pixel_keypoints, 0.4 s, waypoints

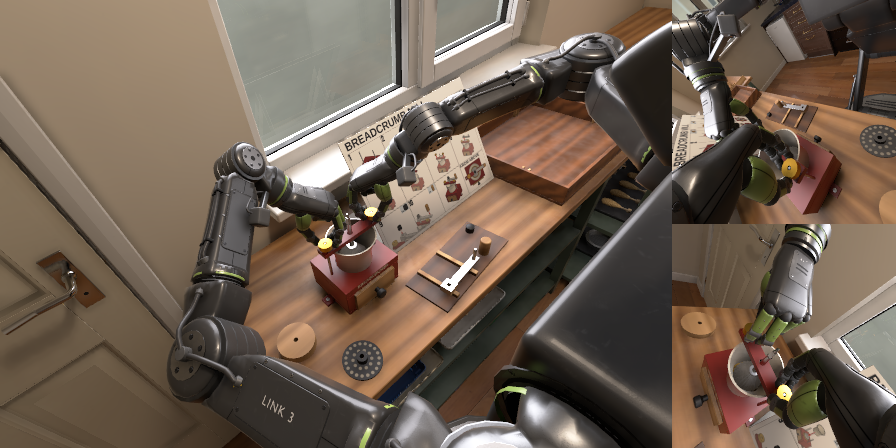R 73 -22 747, 13 71 69, -95 -12 30, 13, tips 25 34 123, 24 61 124, 5 65 125, -10 43 56, -22 42 51. L -23 33 704, 13 71 69, -97 24 -5, 15, tips 8 -32 124, 25 -66 126, 6 -60 125, -11 -43 56, -22 -42 51. Base. Camera 682, -13 -71 -69

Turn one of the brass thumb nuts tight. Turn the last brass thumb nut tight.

R530412500543483498525481501t500497501i500503500m500503500r500500500l500500500 L477454498477528498497520499t500503500i500497500m500497500r500500500l501500500 B500500500
